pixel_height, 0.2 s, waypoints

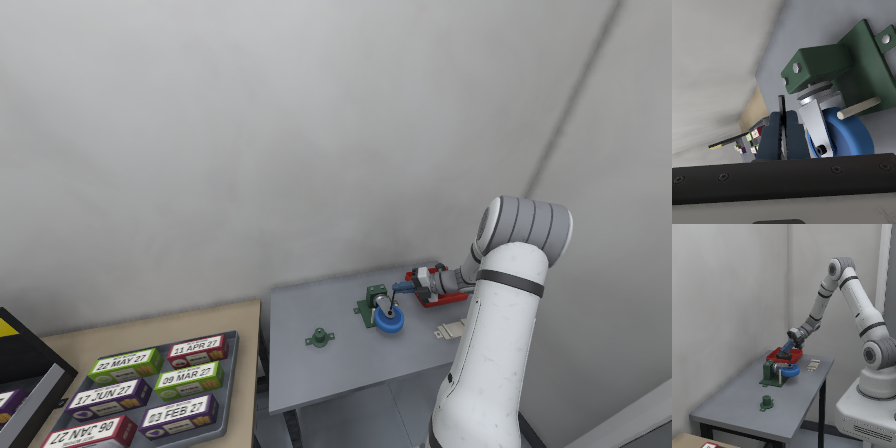R 211 595 551, -80 51 31, 47 86 -18, 5. Camera 744, 0 52 86, 100 0 0

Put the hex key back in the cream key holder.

R400284172483514504495
